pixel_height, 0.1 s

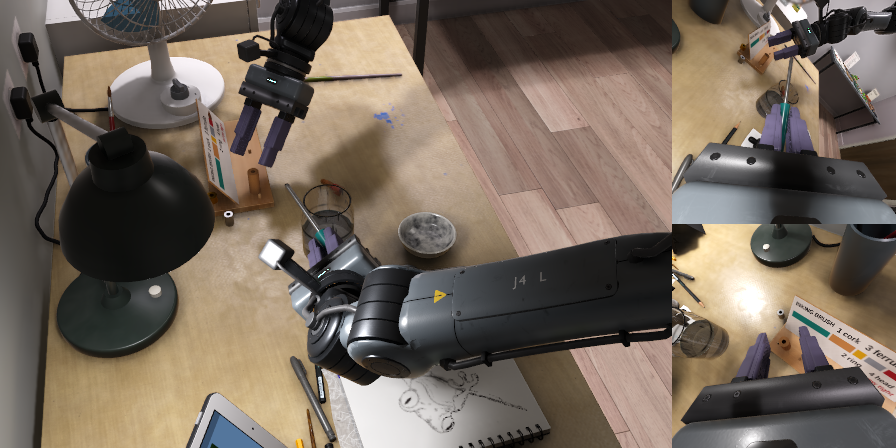R -133 716 862, -38 71 -60, -84 -1 53, 42. L -19 652 609, -13 36 92, 78 -54 32, 12. Base. Camera 799, -1 71 70, 100 1 0

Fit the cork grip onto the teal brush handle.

R254158070500501500488 L326245147500500500488 B500500500
